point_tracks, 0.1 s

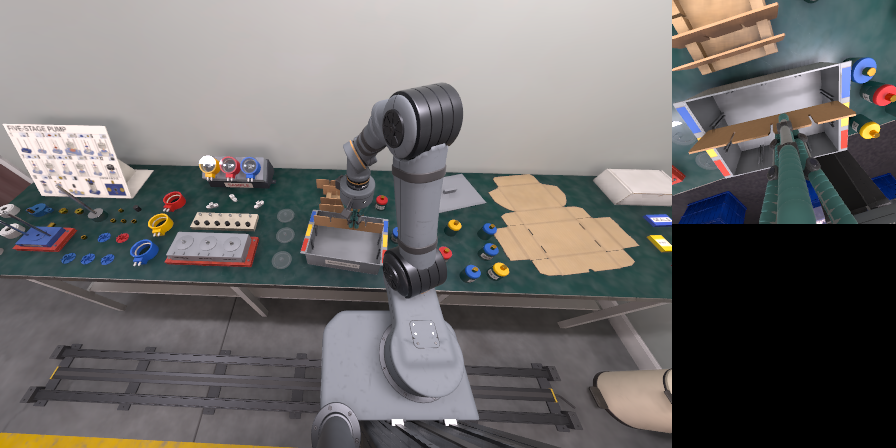R 63 -1 794, 1 59 81, 94 -29 20, 7. Base. Head 0 54. Camera 764, 0 -58 -81
0: (355.0, 200.0, 0.696)
1: (349.4, 223.9, 0.791)
2: (356.4, 221.6, 0.796)
base: (0.000, 0.000, 0.000)
head: (0.000, 0.950)

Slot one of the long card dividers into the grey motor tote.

0: (354.6, 203.9, 0.711)
1: (350.0, 226.5, 0.806)
2: (355.1, 224.9, 0.810)
head: (-0.002, 0.950)
